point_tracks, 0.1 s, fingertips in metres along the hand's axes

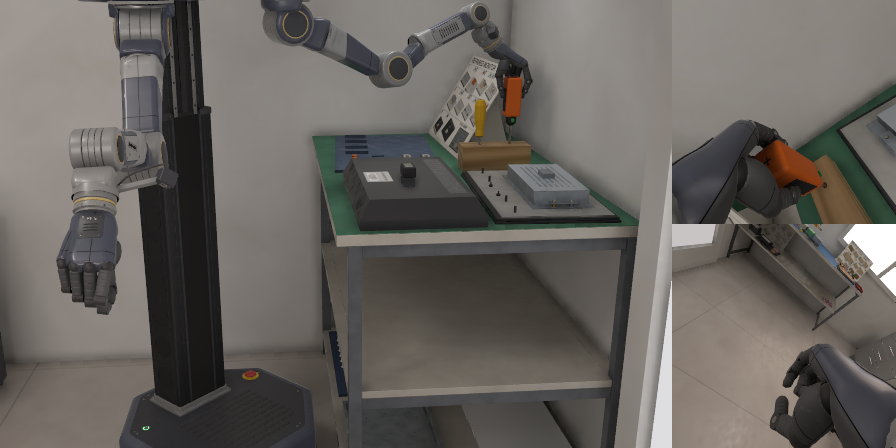R -322 122 1115, 1 96 30, 10 29 -95, 4, tips 18 33 106, 18 61 108, 7 43 74, -10 40 66, -22 39 60. L 488 -363 2193, 1 96 29, -100 3 -8, 36, tips 15 -21 124, 24 -72 126, 6 -72 126, -11 -43 56, -22 -42 51. Base. Camera 525, -1 -95 -30
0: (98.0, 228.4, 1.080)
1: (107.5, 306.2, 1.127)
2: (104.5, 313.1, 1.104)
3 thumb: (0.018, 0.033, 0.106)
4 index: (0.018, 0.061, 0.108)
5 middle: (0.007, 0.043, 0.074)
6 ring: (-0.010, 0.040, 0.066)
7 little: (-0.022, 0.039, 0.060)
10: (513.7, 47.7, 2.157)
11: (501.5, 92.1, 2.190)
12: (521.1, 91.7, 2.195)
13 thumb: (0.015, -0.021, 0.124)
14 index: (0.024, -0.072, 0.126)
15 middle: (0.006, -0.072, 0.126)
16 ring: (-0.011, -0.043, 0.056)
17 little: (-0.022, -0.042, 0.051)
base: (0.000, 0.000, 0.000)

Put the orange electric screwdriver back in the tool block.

0: (97.8, 228.6, 1.080)
1: (107.5, 306.3, 1.127)
2: (104.5, 313.3, 1.104)
4 index: (0.018, 0.061, 0.107)
5 middle: (0.007, 0.044, 0.074)
7 little: (-0.021, 0.039, 0.060)
10: (513.2, 52.6, 2.161)
11: (503.7, 96.9, 2.194)
12: (518.2, 96.5, 2.197)
13 thumb: (0.018, -0.060, 0.109)
14 index: (0.021, -0.050, 0.119)
15 middle: (0.005, -0.051, 0.118)
17 little: (-0.022, -0.041, 0.052)
